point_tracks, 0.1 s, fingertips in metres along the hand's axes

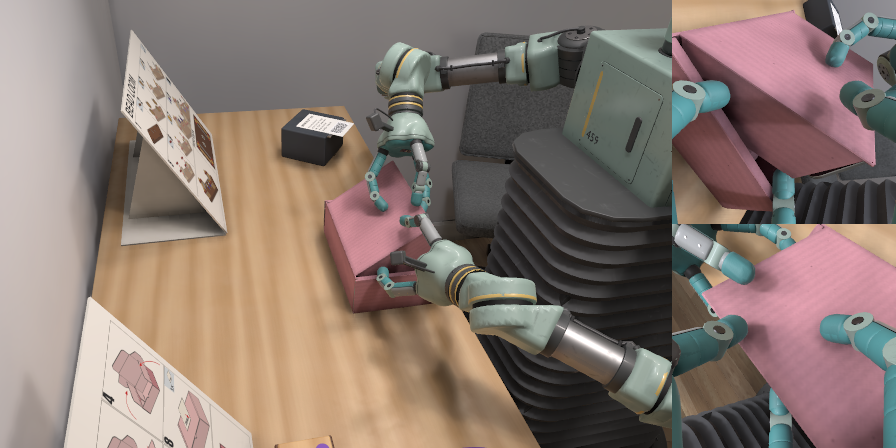R 116 -36 994, -2 98 -19, -34 17 92, 61, tips 0 -36 147, 32 18 147, -38 18 148. L 115 45 941, -38 -24 89, -9 -95 -29, 84, tips 0 50 147, 43 -24 147, -43 -26 147. Base. Camera 675, 4 -82 -57
0: (404.6, 132.7, 1.016)
1: (416.0, 196.3, 0.956)
2: (394.1, 206.2, 1.031)
3 thumb: (0.000, -0.036, 0.147)
4 index: (0.032, 0.018, 0.147)
5 middle: (-0.038, 0.018, 0.148)
10: (449.6, 276.1, 0.834)
11: (406.0, 220.3, 0.926)
12: (409.6, 282.3, 0.957)
13 thumb: (0.000, 0.050, 0.147)
14 index: (0.043, -0.024, 0.147)
15 middle: (-0.043, -0.026, 0.147)
base: (0.000, 0.000, 0.000)

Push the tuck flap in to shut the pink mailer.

0: (400.1, 134.7, 1.017)
1: (411.7, 198.6, 0.957)
2: (390.5, 208.3, 1.033)
3 thumb: (0.000, -0.037, 0.147)
5 middle: (-0.032, 0.027, 0.147)
10: (447.7, 280.8, 0.839)
11: (404.7, 222.8, 0.931)
12: (409.1, 288.5, 0.963)
14 index: (0.046, -0.040, 0.146)
15 middle: (-0.039, -0.030, 0.146)
